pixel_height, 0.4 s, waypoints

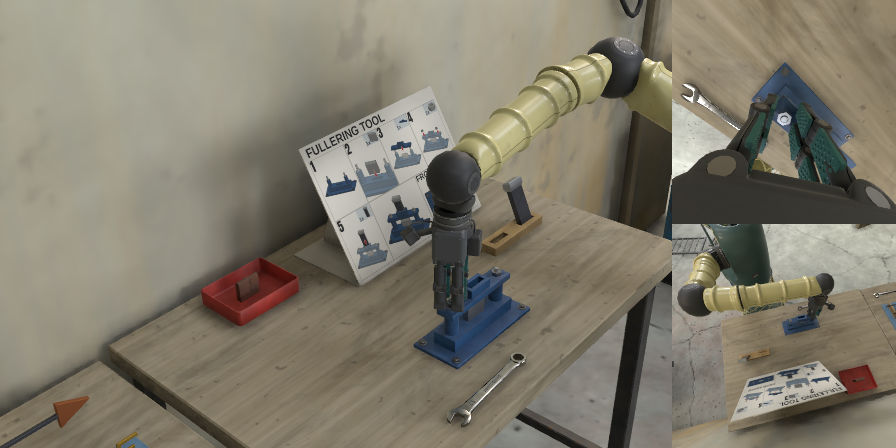R 157 874 1240, 0 100 0, 28 0 96, 27. Base. Camera 988, -3 50 86, 100 5 0

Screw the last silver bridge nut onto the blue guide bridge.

R450294113500484500480 B501500500
